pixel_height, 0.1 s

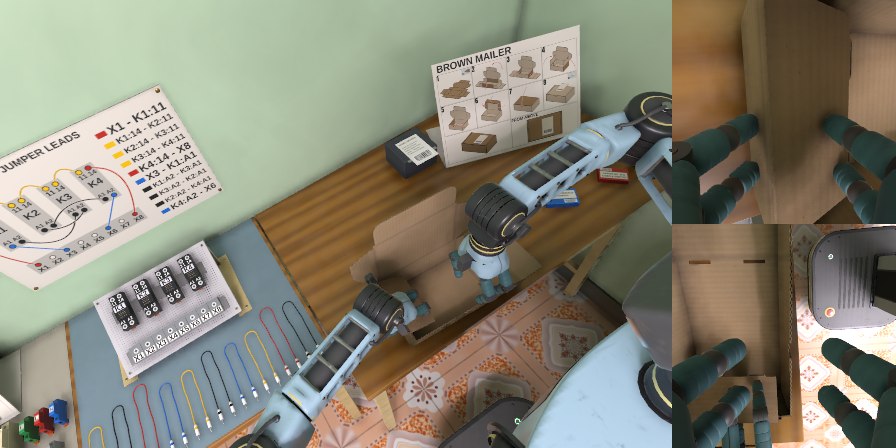R 153 706 364, -1 100 0, 45 1 -89, 48, tips 19 -32 131, 19 32 131, -19 32 131, -19 -32 131. L 4 827 355, 20 93 32, 87 -32 38, 40, tips 19 33 131, 19 -23 131, -19 -24 131, -19 43 130. Base. Camera 888, -14 79 60, 98 18 0

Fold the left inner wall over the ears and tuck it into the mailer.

R477298121500500499501t500500500i500500500m500500500r500501500 L403316054498500501485t499494500i500507498m500508498r500489501
